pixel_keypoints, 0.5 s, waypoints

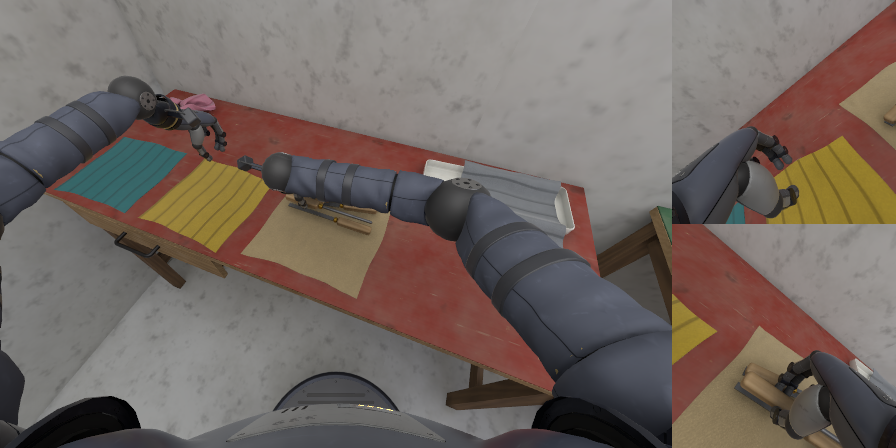R -76 -65 723, 0 59 81, 37 -75 54, 17, tips 15 29 124, 24 61 125, 6 61 125, -10 43 56, -22 42 51. L -319 -190 708, 0 59 81, -37 75 -55, 28, tips 15 -25 124, 23 -68 125, 6 -68 125, -10 -40 66, -21 -39 60. Base. Head 0 54. Camera 1406, 0 -58 -81

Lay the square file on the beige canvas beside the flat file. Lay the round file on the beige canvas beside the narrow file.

R467422525470475528474466516t502521493i498490497m499491496r500500500l501500501 L359327500t500500500i500500500m500500500r500500500l500500500 B500500500 E499500
